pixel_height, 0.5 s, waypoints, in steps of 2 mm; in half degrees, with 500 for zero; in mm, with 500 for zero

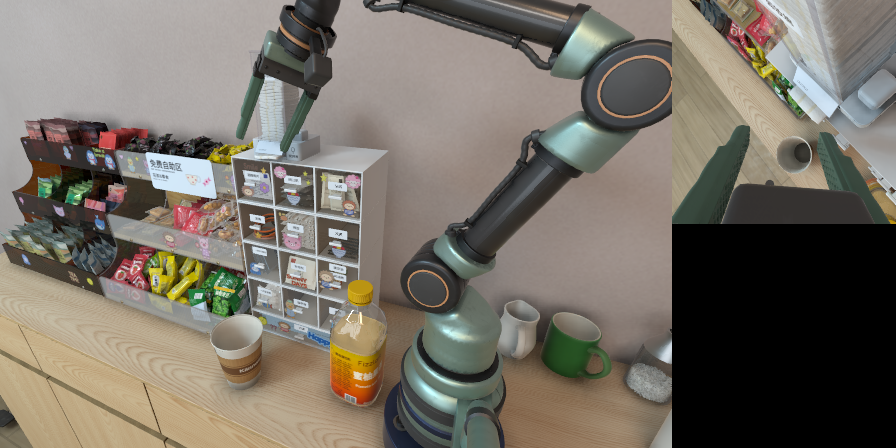R -107 101 515, -45 84 30, 88 36 32, 56. Camera 1389, 0 43 90, 100 0 0

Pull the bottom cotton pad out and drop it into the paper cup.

R252158627471552521503
